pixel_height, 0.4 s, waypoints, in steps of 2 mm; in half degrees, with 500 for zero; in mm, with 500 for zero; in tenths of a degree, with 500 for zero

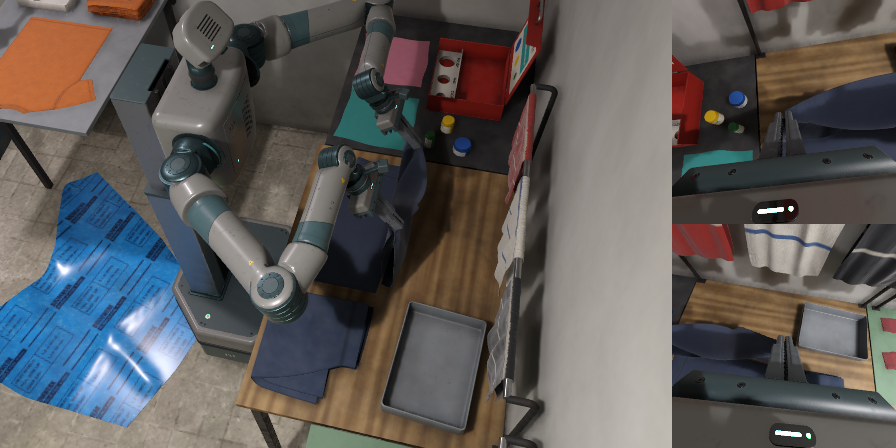R 125 1317 853, 57 81 -13, -23 0 -97, 2. L 207 1432 1213, 57 81 -13, -23 0 -97, 6. Base. Camera 2436, -2 84 54, 100 2 0

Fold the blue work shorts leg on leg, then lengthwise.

R396222560500500500498 L415142502500500500501 B500500500
